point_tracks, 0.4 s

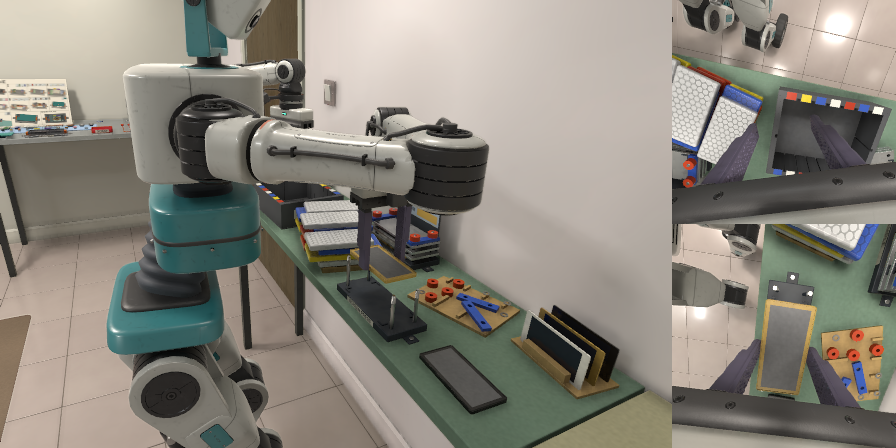R 90 68 872, -3 93 37, 90 -14 42, 69. L -124 -159 1260, -2 93 37, -72 -27 64, 79. Base. Camera 500, 2 -93 -37
0: (385.1, 199.6, 0.828)
1: (361.2, 261.8, 0.854)
2: (400.1, 253.9, 0.891)
10: (290.4, 123.8, 1.216)
11: (279.8, 163.4, 1.292)
12: (302.9, 170.1, 1.229)
base: (0.000, 0.000, 0.000)

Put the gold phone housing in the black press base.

0: (382.8, 233.7, 0.852)
1: (360.3, 292.8, 0.880)
2: (396.6, 284.1, 0.915)
10: (290.5, 123.8, 1.215)
11: (279.8, 163.4, 1.291)
12: (302.9, 170.1, 1.228)
